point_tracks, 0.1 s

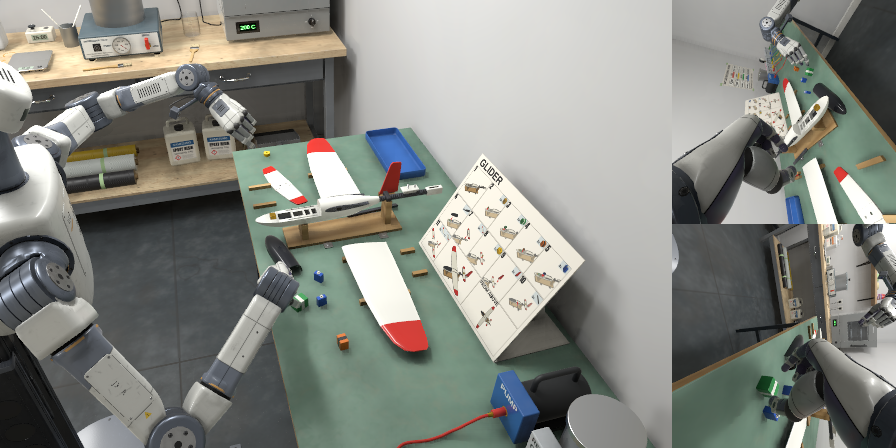R -110 171 1308, 43 41 80, -66 -46 59, 26, tips 15 18 124, 15 75 125, 6 44 74, -10 40 66, -22 39 60. L -236 -224 1517, 55 52 66, -43 -50 75, 13, tips 15 -28 124, 15 -67 125, 6 -44 74, -10 -40 66, -21 -39 60. Base. Camera 1000, -1 -78 -62
0: (260.4, 279.3, 1.212)
1: (294.1, 301.3, 1.295)
2: (282.2, 290.7, 1.322)
3: (0.015, 0.018, 0.124)
4: (0.015, 0.075, 0.125)
5: (0.006, 0.044, 0.074)
6: (-0.010, 0.040, 0.066)
7: (-0.022, 0.039, 0.060)
10: (217.9, 112.4, 1.439)
11: (246.4, 138.6, 1.530)
12: (250.2, 143.2, 1.505)
13: (0.015, -0.028, 0.124)
14: (0.015, -0.067, 0.125)
15: (0.006, -0.044, 0.074)
16: (-0.010, -0.040, 0.066)
17: (-0.021, -0.039, 0.060)
base: (0.000, 0.000, 0.000)

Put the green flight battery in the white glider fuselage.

0: (259.2, 279.4, 1.210)
1: (293.2, 301.3, 1.293)
2: (281.2, 290.7, 1.320)
5: (0.006, 0.044, 0.075)
6: (-0.010, 0.040, 0.067)
7: (-0.021, 0.039, 0.060)
10: (216.8, 112.2, 1.436)
11: (245.5, 138.3, 1.527)
12: (249.2, 143.0, 1.503)
13: (0.015, -0.027, 0.124)
14: (0.015, -0.066, 0.125)
15: (0.006, -0.043, 0.074)
base: (0.022, -0.003, 0.025)
